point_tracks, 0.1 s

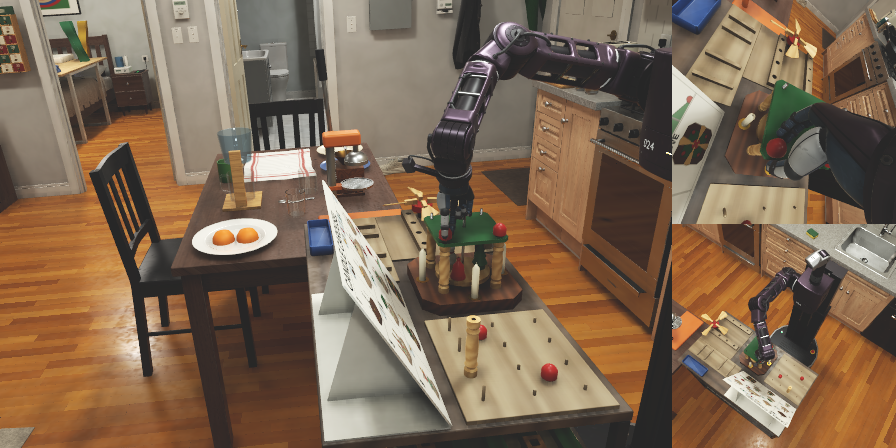R 218 13 1059, -3 99 17, 32 -15 93, 34, tips 12 16 105, 20 63 106, 5 62 105, -9 34 55, -18 34 49. Base. Camera 617, -5 -91 -40
0: (449.4, 168.6, 1.039)
1: (443.6, 231.8, 1.034)
2: (447.2, 227.4, 1.084)
3: (0.012, 0.016, 0.105)
4: (0.020, 0.063, 0.106)
5: (0.005, 0.062, 0.105)
6: (-0.009, 0.034, 0.055)
7: (-0.018, 0.034, 0.049)
base: (0.000, 0.000, 0.000)

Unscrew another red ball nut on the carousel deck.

0: (452.9, 169.1, 1.036)
1: (440.1, 231.5, 1.037)
2: (449.7, 227.9, 1.082)
3: (0.013, 0.016, 0.105)
5: (0.005, 0.063, 0.105)
